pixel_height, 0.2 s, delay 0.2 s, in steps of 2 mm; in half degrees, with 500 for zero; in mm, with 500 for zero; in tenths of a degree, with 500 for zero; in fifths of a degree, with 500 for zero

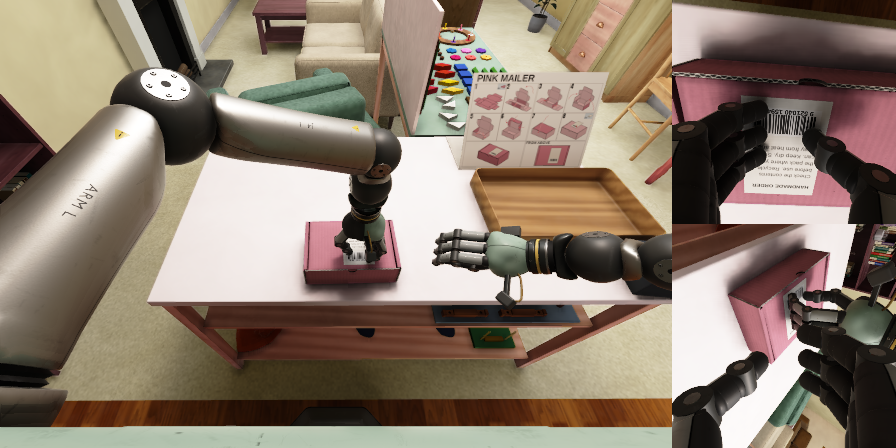R 225 512 320, -73 57 37, -62 -78 -2, 24, tips 0 -22 145, 23 19 146, 0 20 147, -23 19 146. L 56 597 389, -2 100 4, -100 -2 -3, 29, tips 0 25 144, 23 -22 146, 0 -22 146, -23 -22 146. Base. Head 0 52. Camera 1486, 0 79 62, 100 0 0

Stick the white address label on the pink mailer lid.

R445255487500500500501t500499500i500502500m500502500r500502500 L358250443500500501505t500502500i500494502m500494502r500494501 B500500500 E500500
